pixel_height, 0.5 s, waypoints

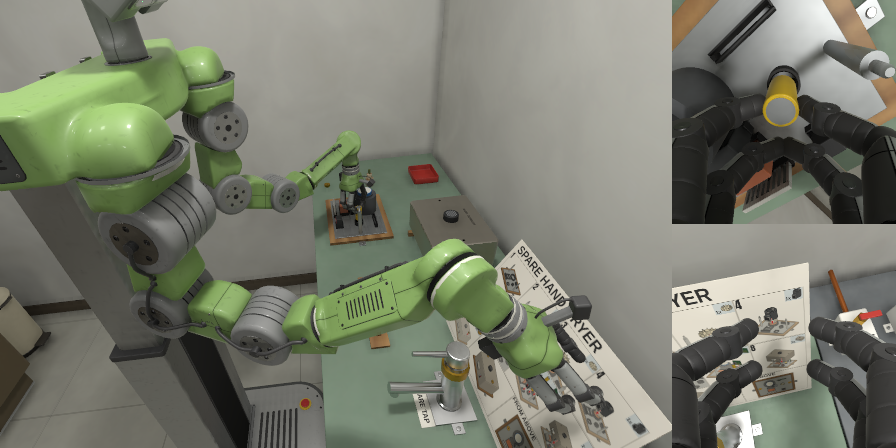R 289 488 285, 69 71 -9, -13 0 -99, 36, tips 19 -26 147, 18 26 147, -18 26 146, -18 -26 147. L 7 723 1117, 1 100 1, -58 2 -81, 17, tips 18 14 145, 18 -19 145, -18 -4 145, -18 4 145. Base. Camera 807, -5 58 82, 100 8 0

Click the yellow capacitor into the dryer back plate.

R570376319500500500499i500500500m500501500r500499500 L353209072500500500485t500466478i500548466m500544461r500456461 B500500500
